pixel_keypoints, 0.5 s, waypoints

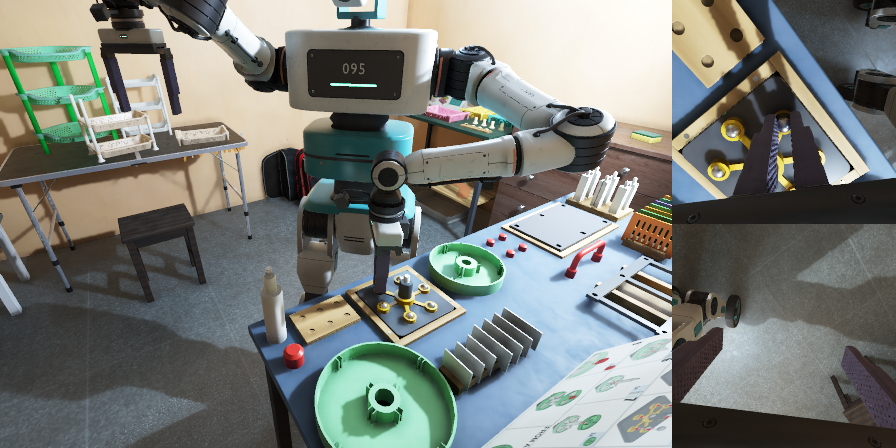R -446 -279 828, 0 86 50, -98 -11 18, 128. L 94 128 741, 0 86 50, -3 -50 86, 14. Base. Camera 517, 0 -86 -50

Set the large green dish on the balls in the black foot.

R300243500 L546514492541574501544596485 B500500500
